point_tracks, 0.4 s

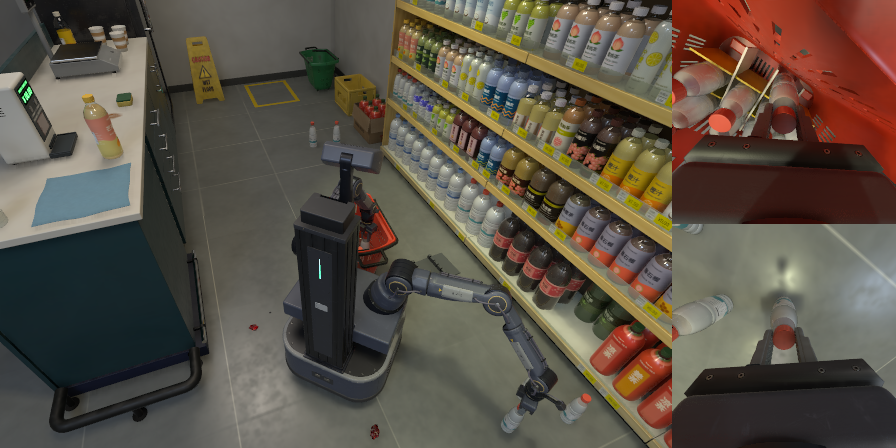R 716 704 1425, 0 76 66, -57 54 -62, 30. L 168 78 2088, 0 75 66, 71 47 -53, 31. Base. Camera 1664, 0 -75 -66
0: (532.3, 392.1, 1.347)
1: (523.1, 400.9, 1.441)
2: (519.8, 412.0, 1.410)
10: (366.1, 220.8, 2.009)
11: (368.2, 239.2, 2.075)
12: (361.4, 234.8, 2.101)
base: (0.000, 0.000, 0.000)

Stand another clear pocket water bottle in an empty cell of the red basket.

0: (531.7, 392.5, 1.348)
1: (522.3, 401.9, 1.441)
2: (519.4, 411.6, 1.413)
10: (365.9, 223.2, 2.020)
11: (368.8, 241.8, 2.083)
12: (360.6, 236.4, 2.115)
